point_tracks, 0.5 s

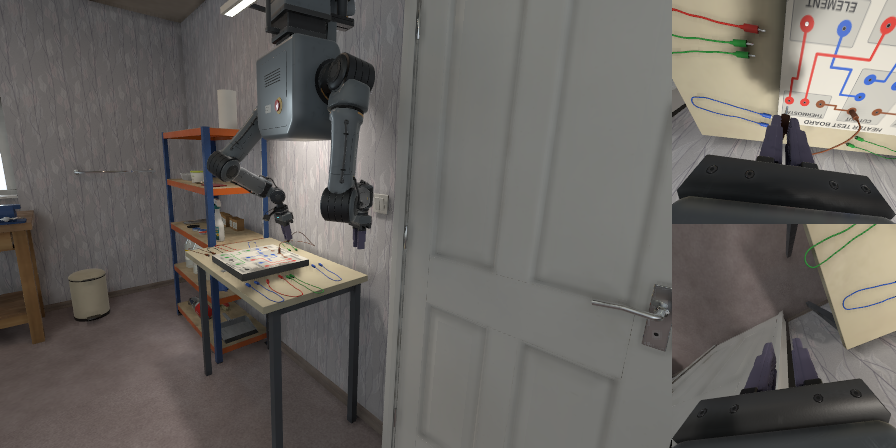R 89 82 1314, -2 98 20, -41 -19 89, 25. L -230 61 1617, 19 92 33, -58 -16 80, 11. Base. Camera 1355, 2 -98 -20
0: (358.8, 213.6, 1.290)
1: (360.6, 245.4, 1.294)
2: (355.1, 242.5, 1.334)
10: (281.1, 212.4, 1.578)
11: (285.7, 235.1, 1.630)
12: (288.8, 236.4, 1.605)
base: (0.000, 0.000, 0.000)

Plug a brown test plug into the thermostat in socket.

0: (358.8, 213.6, 1.290)
1: (360.6, 245.3, 1.294)
2: (355.2, 242.5, 1.335)
10: (266.8, 218.5, 1.612)
11: (282.4, 233.2, 1.683)
12: (284.2, 234.0, 1.667)
